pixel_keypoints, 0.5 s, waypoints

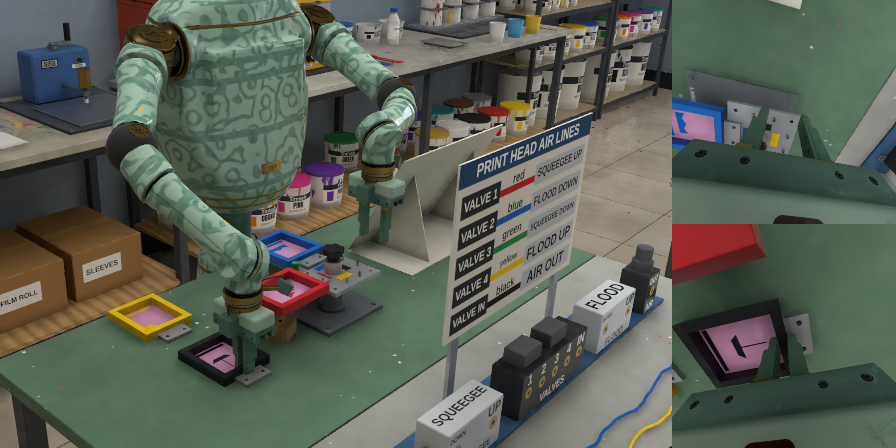R -163 252 1466, -2 92 39, 74 28 -61, 12. L 78 18 1681, -3 92 38, 75 27 -60, 42. Base. Camera 830, 3 -92 -39

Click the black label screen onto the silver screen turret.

R406562480405650479412656483 L574438508583527507557513509
